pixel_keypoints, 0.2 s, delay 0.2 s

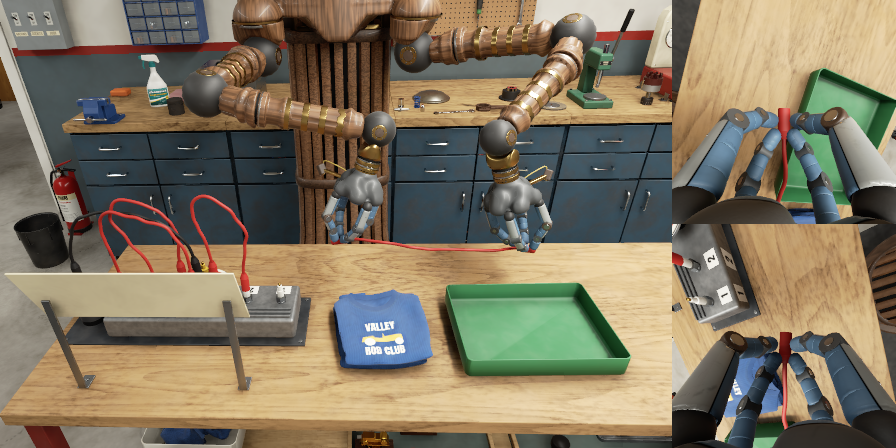R 22 31 1216, -27 89 37, 88 7 46, 22, tips 0 -26 179, 26 0 179, 7 15 177, -10 -7 175. L 462 50 1187, 33 87 36, 83 -10 -54, 18, tips 0 25 178, 25 0 179, 7 -12 175, -12 7 175. Base. Camera 787, -3 -86 -51

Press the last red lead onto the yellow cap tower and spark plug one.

R486432497474500495484501486t500500500i500500500m491484491r513509492 L642452494652521492642521482t500500500i500500500m491515491r515491491 B500500500
